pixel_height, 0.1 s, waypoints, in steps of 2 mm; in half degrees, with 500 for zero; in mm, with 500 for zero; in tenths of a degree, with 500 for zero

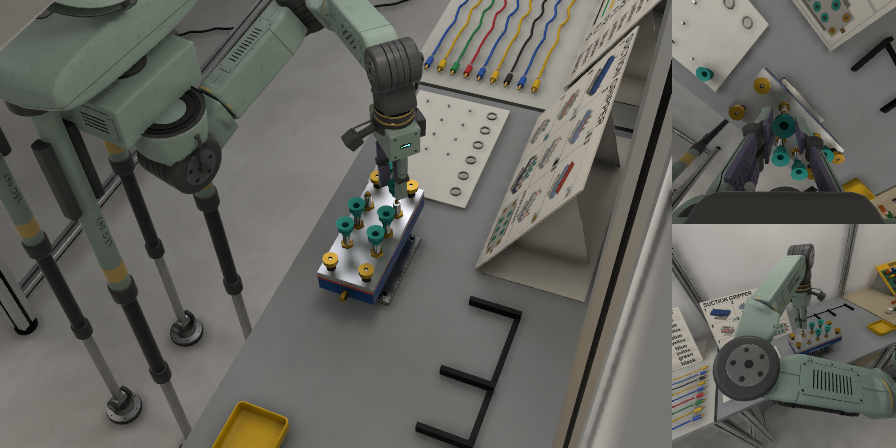R 23 1015 970, 0 100 0, 35 0 -94, 27. Base. Camera 2029, -6 75 66, 100 8 0

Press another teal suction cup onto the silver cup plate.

R395182505500501500492 B500500500
